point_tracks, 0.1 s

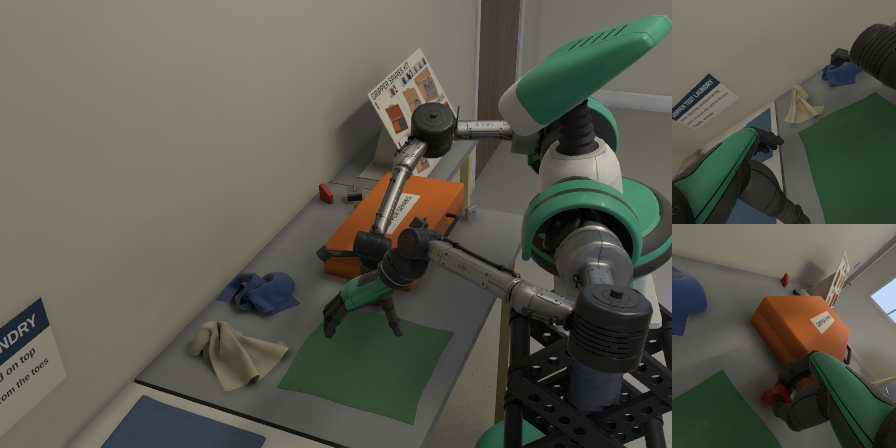R 85 151 1689, 10 84 54, 8 -54 84, 9, tips 15 34 124, 24 58 125, 6 59 125, -10 42 56, -22 42 51. L 52 184 1357, 6 86 51, 97 7 -23, 96, tips 15 12 123, 21 -106 124, 4 -106 125, -13 -107 122, -28 -104 102. Base. Camera 1838, -6 -86 -51
0: (369.1, 246.5, 1.625)
1: (373.2, 295.0, 1.677)
2: (373.6, 286.8, 1.701)
3: (0.015, 0.034, 0.124)
4: (0.024, 0.058, 0.125)
5: (0.006, 0.059, 0.125)
6: (-0.010, 0.042, 0.056)
7: (-0.022, 0.042, 0.051)
10: (361.3, 270.9, 1.295)
11: (396.5, 329.4, 1.343)
12: (332.8, 323.1, 1.370)
13: (0.015, 0.012, 0.123)
14: (0.021, -0.106, 0.124)
15: (0.004, -0.106, 0.125)
16: (-0.013, -0.107, 0.122)
17: (-0.028, -0.104, 0.102)
base: (0.000, 0.000, 0.000)

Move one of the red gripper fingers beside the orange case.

0: (368.7, 248.1, 1.628)
1: (372.9, 295.1, 1.684)
2: (373.2, 289.5, 1.700)
3: (0.016, 0.047, 0.119)
4: (0.023, 0.052, 0.123)
5: (0.006, 0.052, 0.122)
10: (361.3, 270.9, 1.295)
11: (396.6, 329.3, 1.343)
12: (332.8, 323.1, 1.370)
